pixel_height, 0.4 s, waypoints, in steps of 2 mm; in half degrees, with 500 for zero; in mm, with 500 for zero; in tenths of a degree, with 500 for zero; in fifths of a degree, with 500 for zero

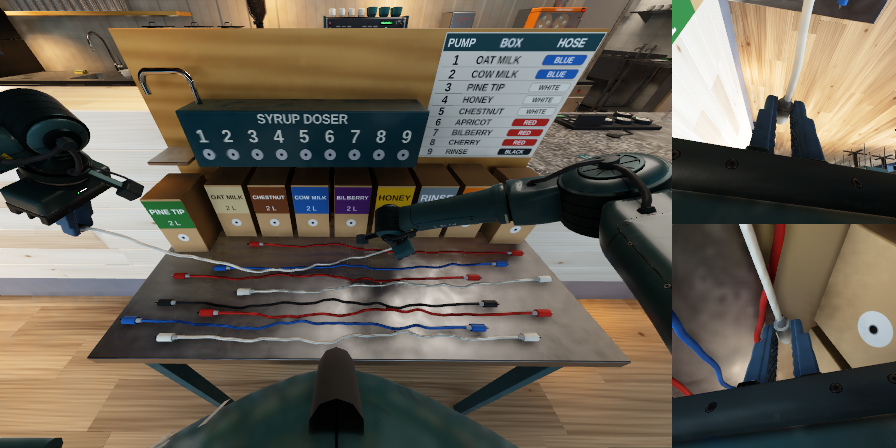R 192 481 455, 38 81 45, -31 -35 89, 15. L -470 270 306, -51 86 6, -11 0 -99, 15. Base. Head 0 41. Camera 1302, 0 66 75, 100 0 0

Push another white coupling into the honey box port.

R401244411497500498515 L077224516500500500485 B500500500
